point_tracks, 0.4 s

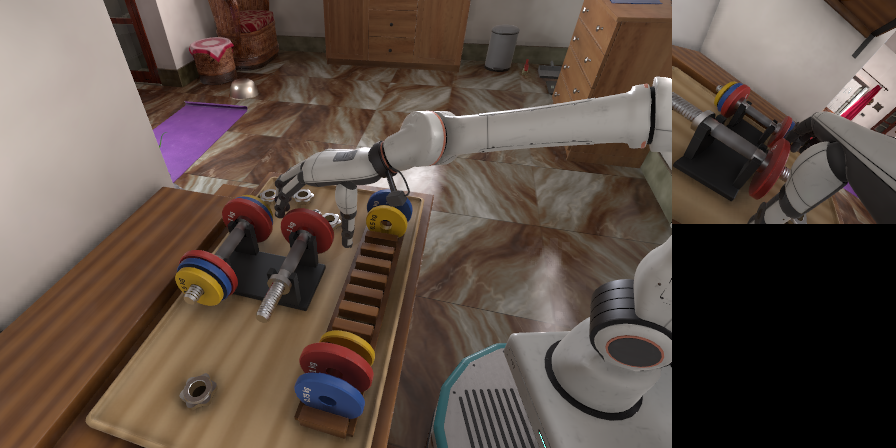R -48 -6 786, -28 67 69, -92 -40 2, 127, tips 31 -15 176, 30 134 178, 6 133 178, -18 139 173, -40 138 151. Base. Camera 596, -4 -76 -65
0: (327.3, 175.9, 0.704)
1: (344.7, 234.5, 0.785)
2: (279.0, 205.9, 0.788)
3: (0.031, -0.015, 0.176)
4: (0.030, 0.134, 0.178)
5: (0.006, 0.133, 0.178)
6: (-0.018, 0.139, 0.173)
7: (-0.040, 0.138, 0.151)
base: (0.000, 0.000, 0.000)

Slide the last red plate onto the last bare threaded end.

0: (338.8, 154.8, 0.651)
1: (359.7, 219.8, 0.729)
2: (288.2, 191.9, 0.737)
7: (-0.040, 0.140, 0.150)
